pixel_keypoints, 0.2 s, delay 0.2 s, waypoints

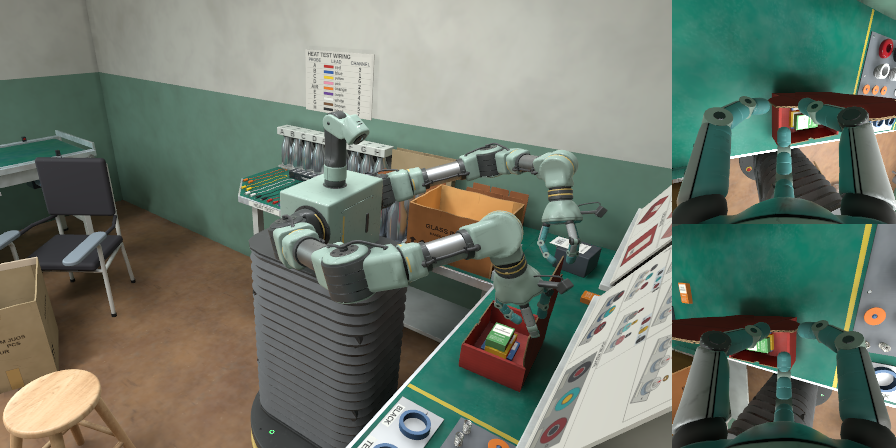R 400 198 953, 44 76 47, -83 55 -11, 38, tips 0 -27 147, 23 13 146, -24 14 146. L 593 89 1202, 4 100 -5, -1 -5 -100, 38, tips 0 27 147, 24 -14 147, -23 -13 147. Base. Camera 801, 1 -91 -41

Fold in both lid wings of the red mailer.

R679607534703655532684675533t500501500i499500501m501500501 L720511503727580505718578499t500498500i499501500m501501500 B501500500
